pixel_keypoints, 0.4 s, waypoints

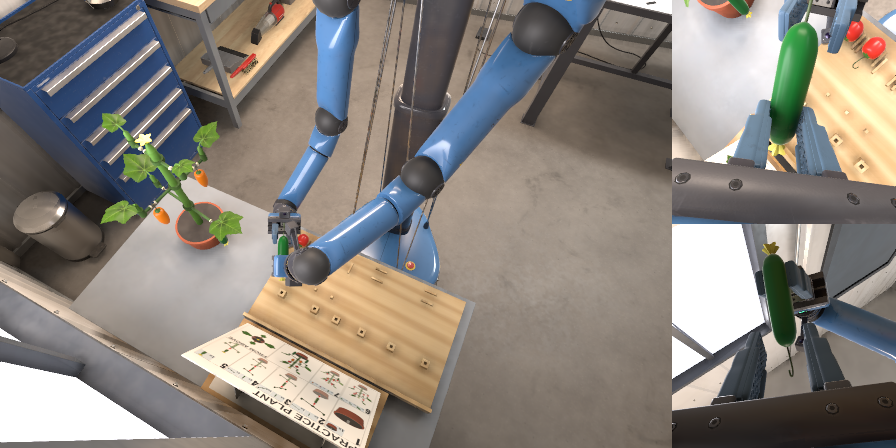R -141 37 1013, 11 40 -91, 99 2 13, 37. L -134 108 954, -38 10 92, 93 4 38, 27. Base. Camera 1158, -2 -49 -87

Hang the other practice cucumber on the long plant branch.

R448501463436530459458530459 L460561500451561495443561505 B500500500
